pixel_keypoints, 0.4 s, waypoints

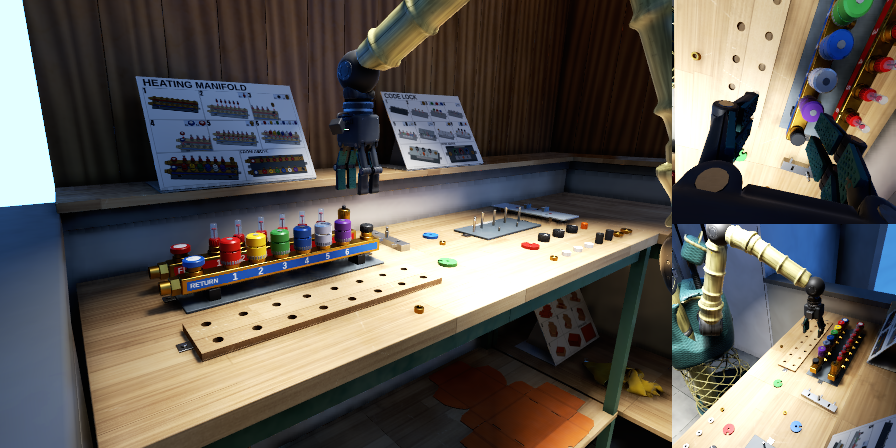R 46 -86 862, 0 97 25, -57 -20 80, 67. Base. Camera 1218, 0 -97 -25

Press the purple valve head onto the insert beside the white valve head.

R522366499534454498510446499 B500500500
